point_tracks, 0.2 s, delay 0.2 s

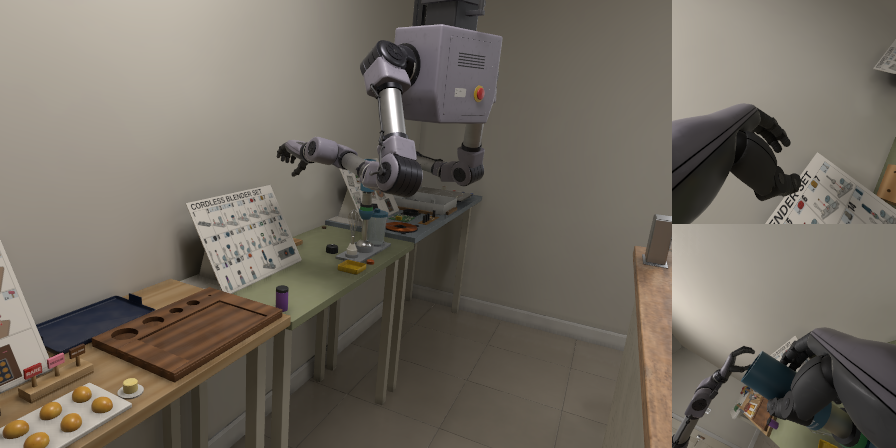R 128 -197 1910, -25 22 -94, -97 -11 23, 44, tips 15 18 124, 23 77 125, 5 78 125, -12 43 55, -28 40 51. L -144 -191 1658, -45 56 69, 26 83 -50, 40, tips 15 -19 124, 23 -74 125, 5 -75 125, -13 -75 122, -34 -75 109. Base. Camera 1393, 6 -97 -26
0: (373.9, 167.7, 2.023)
1: (376.7, 172.0, 1.903)
2: (360.2, 170.6, 1.917)
3: (0.015, 0.018, 0.124)
4: (0.023, 0.077, 0.125)
5: (0.005, 0.078, 0.125)
6: (-0.012, 0.043, 0.055)
7: (-0.028, 0.040, 0.051)
10: (306.5, 141.1, 1.575)
11: (293.5, 172.5, 1.643)
12: (289.6, 158.5, 1.674)
13: (0.015, -0.019, 0.124)
14: (0.023, -0.074, 0.125)
15: (0.005, -0.075, 0.125)
16: (-0.013, -0.075, 0.122)
17: (-0.034, -0.075, 0.109)
base: (0.000, 0.000, 0.000)

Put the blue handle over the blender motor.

0: (373.3, 174.1, 2.030)
1: (374.2, 178.5, 1.911)
2: (361.5, 177.4, 1.922)
3: (0.020, 0.059, 0.109)
4: (0.021, 0.054, 0.119)
5: (0.005, 0.056, 0.118)
6: (-0.012, 0.043, 0.056)
7: (-0.027, 0.040, 0.051)
10: (306.5, 141.0, 1.575)
11: (293.4, 172.5, 1.643)
12: (289.6, 158.5, 1.674)
15: (0.005, -0.074, 0.125)
16: (-0.014, -0.075, 0.122)
17: (-0.034, -0.075, 0.110)
